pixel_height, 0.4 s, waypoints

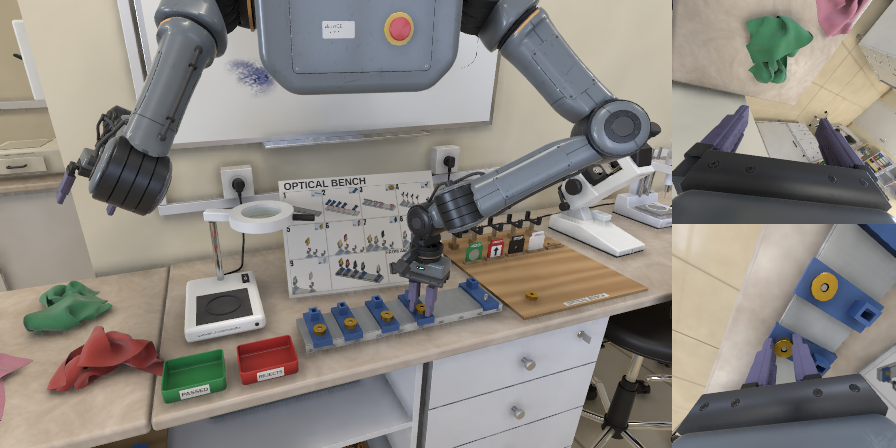R 181 515 752, 0 100 -1, -84 0 55, 26. L -583 306 882, -56 82 -8, -65 -50 -58, 94. Base. Camera 562, -1 39 92, 100 2 0

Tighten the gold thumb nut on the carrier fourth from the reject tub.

R421305048500607499474 L086202257 B500500500
